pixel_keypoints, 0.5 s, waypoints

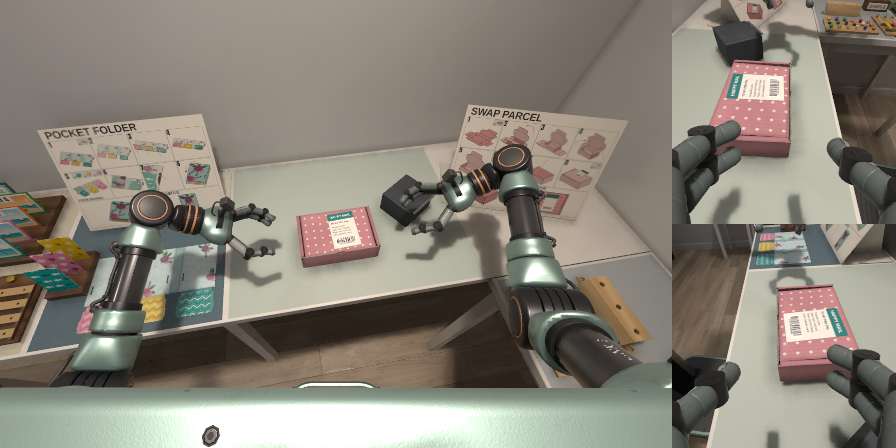R 186 -23 696, -81 43 40, -16 -82 55, 69, tips 0 -44 146, 12 42 146, -12 43 147. L -160 25 665, 81 21 55, 17 82 -55, 69, tips 0 44 145, 12 -42 146, -12 -43 147. Base. Head 0 56. Camera 1545, 0 -56 -83

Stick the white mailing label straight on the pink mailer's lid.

done
